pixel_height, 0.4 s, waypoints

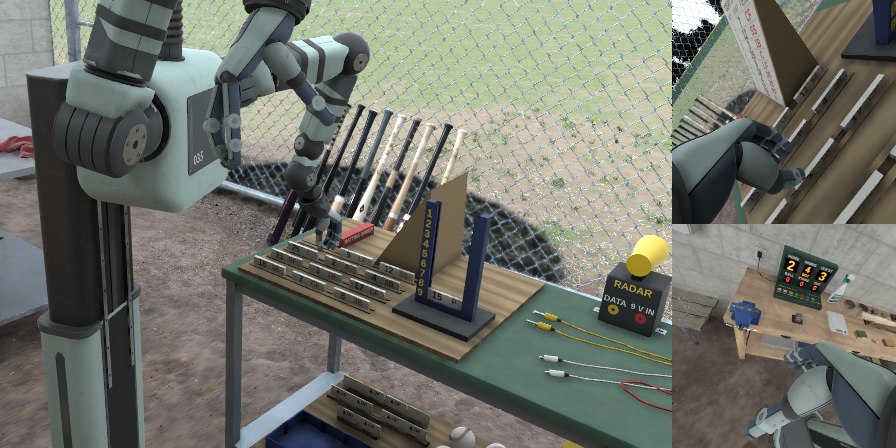R -42 165 628, 44 88 -18, -84 33 -43, 81, tips 13 -10 103, 18 89 104, 3 90 105, -11 90 102. L 21 671 1540, -4 99 -11, -69 -11 -71, 24, tips 12 -21 104, 18 -58 105, 3 -57 106, -11 -59 102. Base. Camera 766, 2 37 93, 100 -7 0

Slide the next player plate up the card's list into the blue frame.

R279135601500500500500 L290240074512486496500t500500500i500500500m500500500r500500500 B500500500
